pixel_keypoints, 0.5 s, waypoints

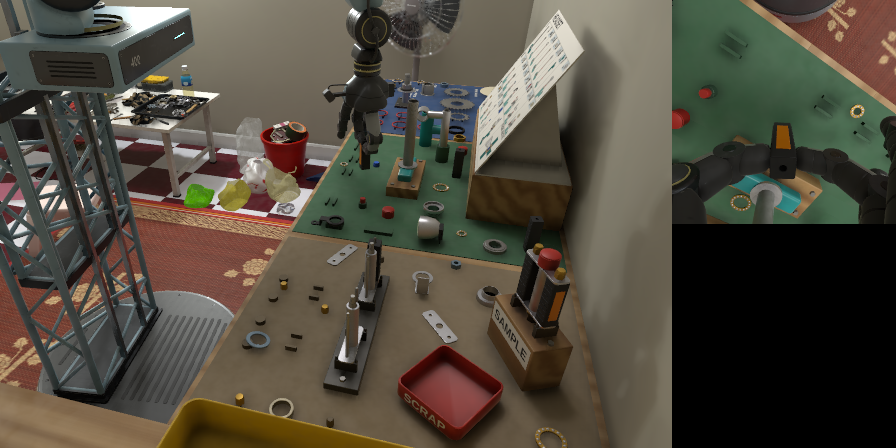R 69 -185 1215, 0 84 54, -26 -52 81, 18, tips 0 -23 158, 30 102 173, 0 18 160, -30 102 174. Base. Camera 1359, 0 -84 -54

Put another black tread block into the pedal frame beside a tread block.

R514316430510396440515391428t500505498i500494503m500493497r500506496 B500500500
